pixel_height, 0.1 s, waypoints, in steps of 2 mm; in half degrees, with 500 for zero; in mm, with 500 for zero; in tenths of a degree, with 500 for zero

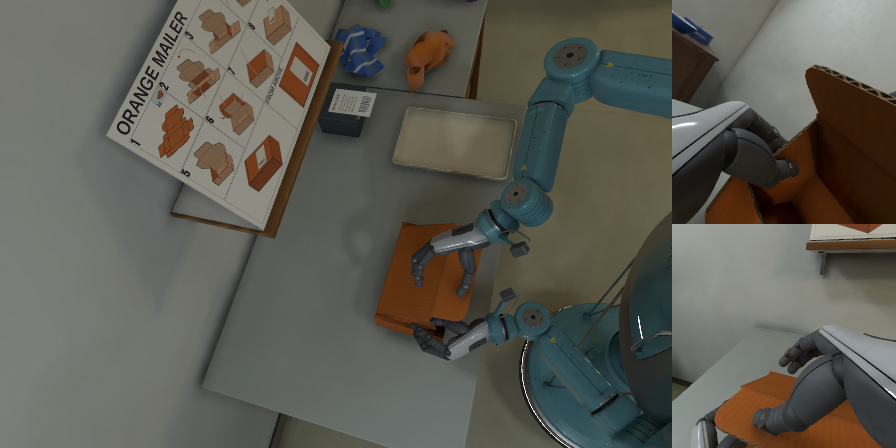R 29 935 289, -27 74 -62, -95 -9 31, 63, tips 18 9 124, 21 87 126, 4 87 125. L -19 1033 235, -88 11 47, 48 9 87, 0, tips 14 -40 124, 21 -52 125, 4 -51 124. Base. Camera 1906, -17 89 41, 98 18 0

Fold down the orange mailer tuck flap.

R441287476500501500504t496495500i500500500m500500501 L418323437500501499501t507465480i498526486m501509495 B500500500
